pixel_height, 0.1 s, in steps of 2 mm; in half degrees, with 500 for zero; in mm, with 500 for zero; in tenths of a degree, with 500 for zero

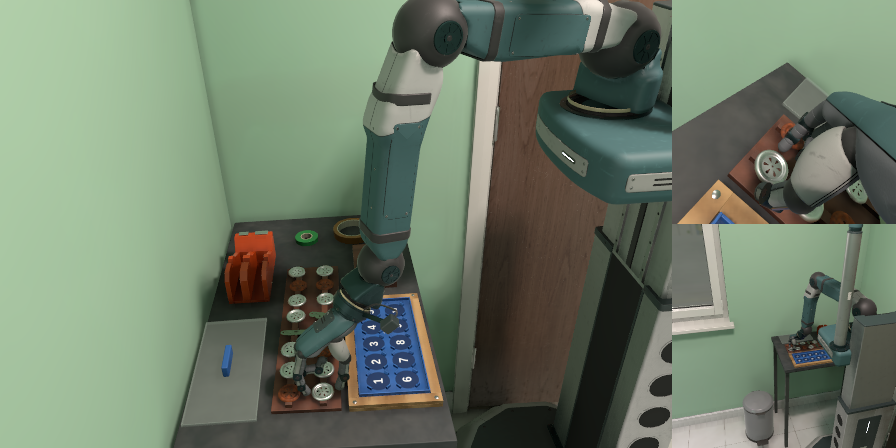R -64 702 648, 1 99 -17, -99 -1 -16, 25, tips 15 19 124, 15 75 125, 6 43 75. Base. Camera 1550, -3 51 86, 100 6 0

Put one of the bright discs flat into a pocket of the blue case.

R322386423500500500495t500504500i500496500m500500500 B500500500
